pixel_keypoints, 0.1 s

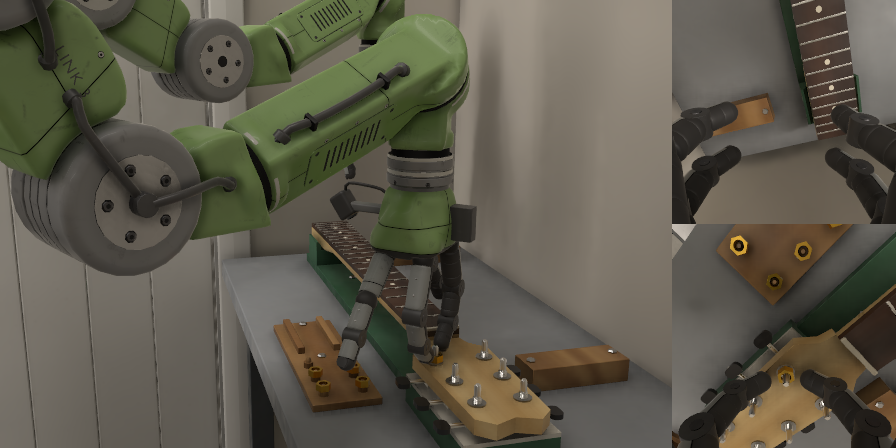R 76 109 760, 0 97 24, 49 -21 85, 126, tips 18 -104 128, 18 103 128, -18 20 147, -18 -18 146. L 62 -82 1178, 0 97 25, -100 -1 3, 66, tips 19 41 146, 18 -41 146, -18 -41 146, -18 41 146. Base. Camera 1222, 0 -97 -24

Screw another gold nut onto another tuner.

R560483498541712488572629506t500500500i500500501m500498499r500500501 L542293500510415500571416500t500500500i500499500m500499500r500501500 B500500500
